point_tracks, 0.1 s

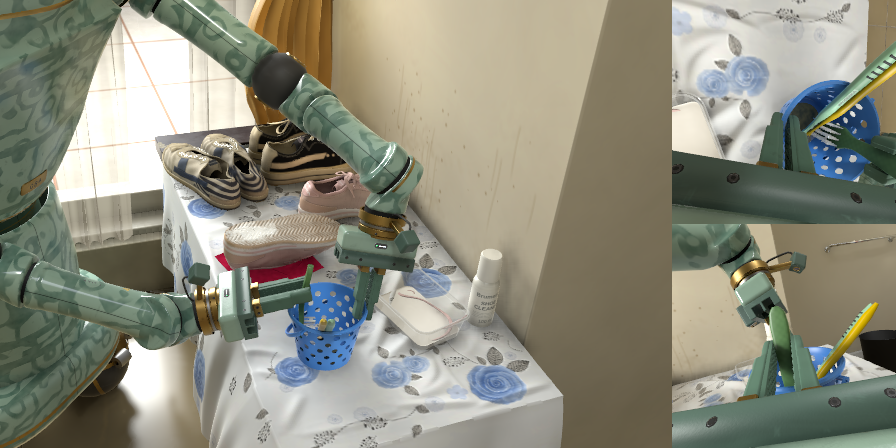R -49 96 1264, 98 -21 1, 13 55 -83, 17. L 40 128 1290, -19 96 21, -97 -14 -22, 4. Camera 903, 7 -83 -55
0: (220.7, 306.7, 1.264)
1: (300.3, 281.3, 1.280)
2: (302.7, 296.7, 1.249)
10: (378.1, 231.9, 1.264)
11: (354.0, 308.4, 1.287)
12: (369.8, 310.4, 1.292)

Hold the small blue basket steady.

0: (220.7, 307.4, 1.264)
1: (300.5, 283.6, 1.278)
2: (302.6, 296.6, 1.253)
10: (378.4, 231.5, 1.264)
11: (354.1, 307.9, 1.287)
12: (369.6, 310.0, 1.292)
